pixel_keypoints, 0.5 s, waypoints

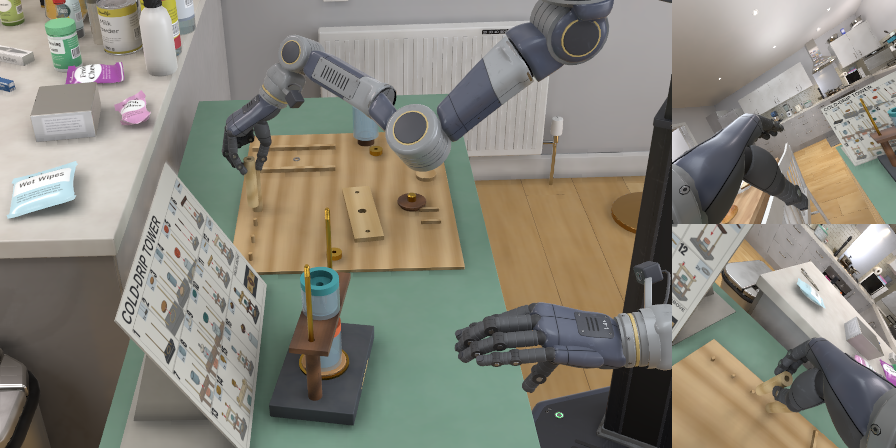R -165 -114 1782, 3 84 54, -99 11 -12, 14, tips 15 32 124, 24 60 126, 6 61 125, -10 41 57, -22 41 52. L 190 159 1076, -69 53 49, 72 53 45, 96, tips 15 12 123, 21 -106 124, 4 -106 125, -13 -107 122, -28 -104 102. Base. Camera 1013, -3 -84 -54

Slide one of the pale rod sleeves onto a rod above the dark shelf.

R409325489420410489410412490t501510497i499495498m500496499r500503499l500501500 L745628500 B500500500
